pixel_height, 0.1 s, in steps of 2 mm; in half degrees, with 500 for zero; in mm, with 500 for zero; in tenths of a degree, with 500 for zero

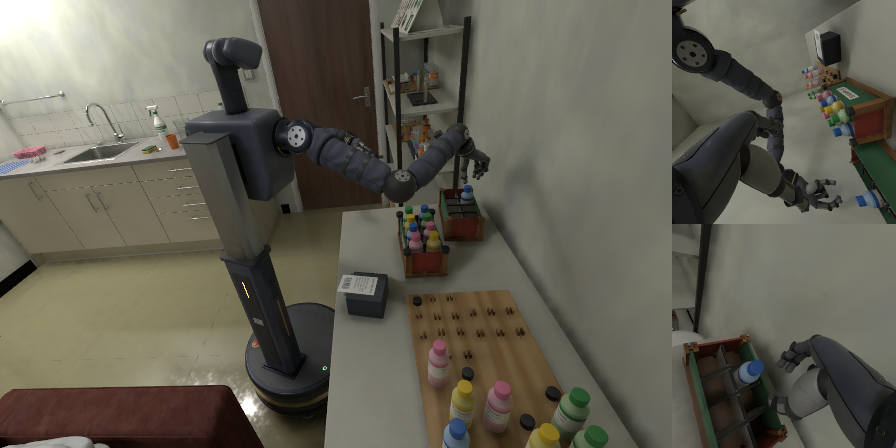R 430 563 1087, 0 100 0, 87 0 49, 40, tips 15 19 125, 24 74 125, 6 75 126, -10 40 66, -22 40 59. L 96 498 1219, 85 28 -44, 41 18 89, 96, tips 15 12 123, 21 -106 124, 4 -106 125, -13 -107 122, -28 -104 102. Base. Camera 1572, -7 54 84, 99 13 0

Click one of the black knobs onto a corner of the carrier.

R473180512500505501501t500500500i500500500l500499500 L375159537500500500500 B500500500
